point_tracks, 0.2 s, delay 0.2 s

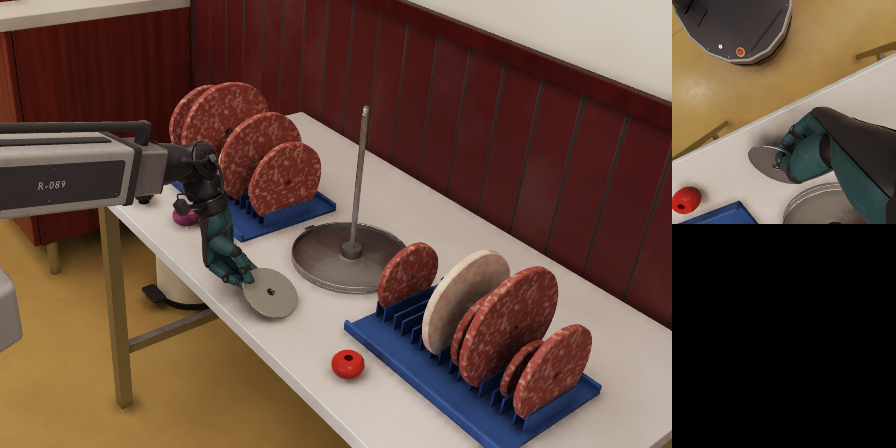R -158 99 1431, 75 65 -11, -46 63 63, 0, tips 16 47 119, 21 61 122, 4 61 122, -12 62 119, -27 61 108. Base. Camera 886, 7 -85 -52
0: (198.5, 234.2, 1.444)
1: (249.3, 274.5, 1.424)
2: (245.0, 281.0, 1.437)
3: (0.016, 0.047, 0.119)
4: (0.021, 0.061, 0.122)
5: (0.004, 0.061, 0.122)
6: (-0.012, 0.062, 0.119)
7: (-0.027, 0.061, 0.108)
base: (0.000, 0.000, 0.000)

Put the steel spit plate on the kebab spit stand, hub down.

0: (193.5, 221.7, 1.443)
1: (249.1, 241.8, 1.398)
2: (248.2, 250.9, 1.409)
3: (0.019, 0.072, 0.104)
4: (0.020, 0.046, 0.117)
5: (0.004, 0.050, 0.118)
6: (-0.012, 0.061, 0.119)
7: (-0.027, 0.060, 0.108)
